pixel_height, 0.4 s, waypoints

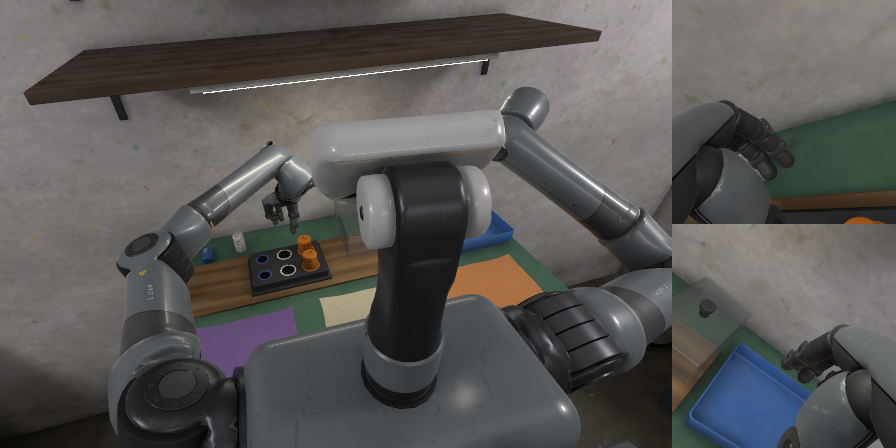R 269 424 698, 0 100 0, -25 0 97, 96, tips 17 -13 122, 29 106 124, 6 107 125, -18 107 121. L -162 588 784, 0 100 1, 70 0 -72, 51, tips 16 -13 124, 27 -80 125, 6 -81 124, -13 -40 66. Base. Camera 715, -2 61 80, 100 4 0

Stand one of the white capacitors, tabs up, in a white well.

R460182291 L235221108500530501502t500502500i500498500m500499500r500500500 B500500500
